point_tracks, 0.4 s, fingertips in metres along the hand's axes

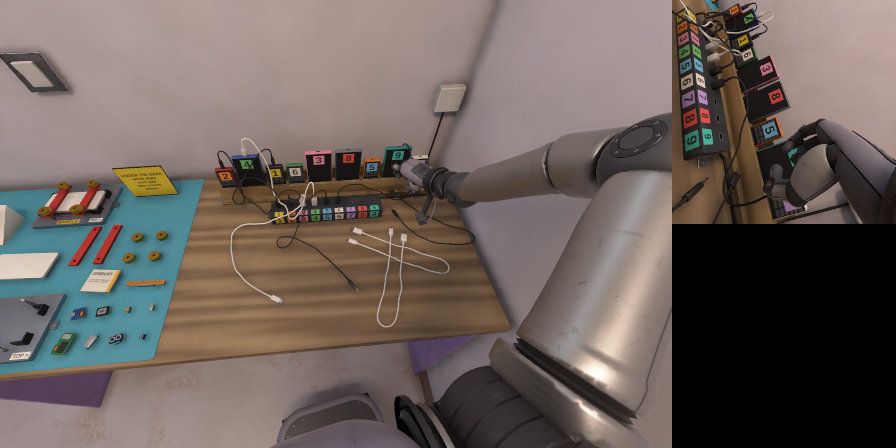R 174 -109 715, -3 15 99, -60 -79 10, 10, tips 14 23 91, 14 56 91, 5 36 62, -8 34 56. Base. Head -15 53. Camera 1483, 0 -60 -80
0: (416.5, 164.8, 0.596)
1: (405.1, 185.8, 0.713)
2: (397.8, 176.7, 0.716)
3 thumb: (0.014, 0.023, 0.091)
4 index: (0.014, 0.056, 0.091)
5 middle: (0.005, 0.036, 0.062)
6 ring: (-0.008, 0.034, 0.056)
base: (0.000, 0.000, 0.000)
head: (-0.262, 0.925)

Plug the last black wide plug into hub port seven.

0: (425.7, 169.1, 0.623)
1: (408.2, 197.2, 0.731)
2: (407.7, 187.1, 0.741)
5 middle: (0.005, 0.037, 0.062)
6 ring: (-0.008, 0.033, 0.056)
